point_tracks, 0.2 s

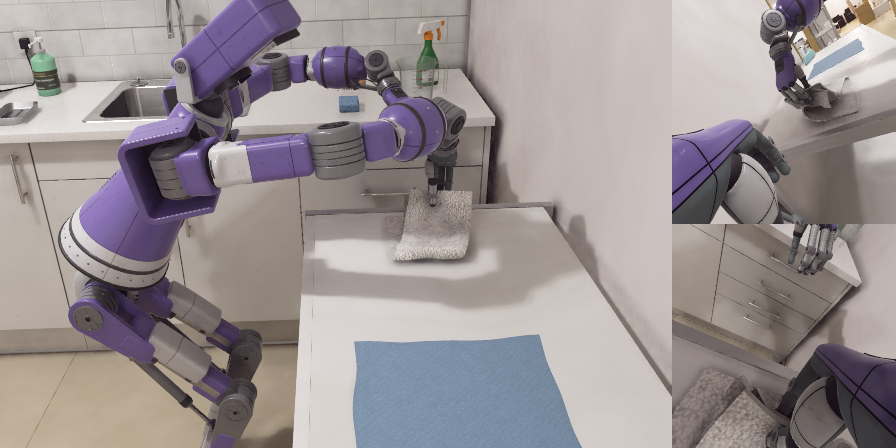R 219 -58 1531, -4 96 29, 21 -27 94, 7, tips 14 26 125, 20 48 125, 4 47 125, -13 47 122. L 178 -223 1792, 15 96 23, -46 -13 88, 45, tips 15 -17 124, 21 -77 125, 4 -77 125, -12 -77 121. Camera 712, -3 -89 -45
0: (436.5, 144.4, 1.497)
1: (431.9, 198.6, 1.518)
2: (432.8, 195.8, 1.543)
3: (0.014, 0.026, 0.125)
4: (0.020, 0.048, 0.125)
5: (0.004, 0.047, 0.125)
6: (-0.013, 0.047, 0.122)
10: (396.3, 92.8, 1.765)
11: (395.7, 138.2, 1.820)
12: (409.2, 138.8, 1.763)
13: (0.015, -0.017, 0.124)
14: (0.021, -0.077, 0.125)
15: (0.004, -0.077, 0.125)
16: (-0.012, -0.077, 0.121)

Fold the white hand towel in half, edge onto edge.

0: (436.5, 144.4, 1.497)
1: (432.0, 198.2, 1.522)
2: (432.7, 196.1, 1.541)
3: (0.017, 0.052, 0.118)
4: (0.019, 0.036, 0.119)
5: (0.005, 0.041, 0.123)
6: (-0.012, 0.046, 0.122)
10: (396.3, 92.8, 1.765)
11: (395.7, 138.2, 1.821)
12: (409.1, 138.8, 1.763)
